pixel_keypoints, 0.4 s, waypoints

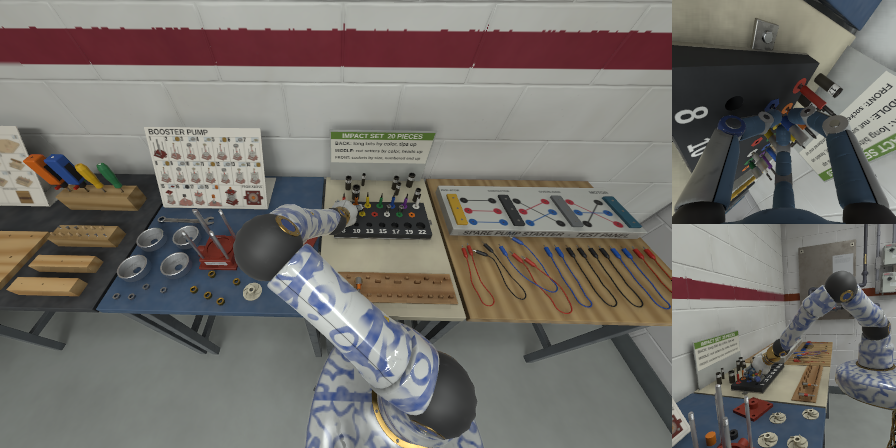R 51 -52 905, 23 -18 96, 15 -96 -22, 10, tips 0 -12 146, 12 7 146, -12 6 146. Base. Camera 727, 0 -63 -78

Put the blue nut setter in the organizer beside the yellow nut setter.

R506484503512482501513474504t500501499i496499499m504499498 B500500500
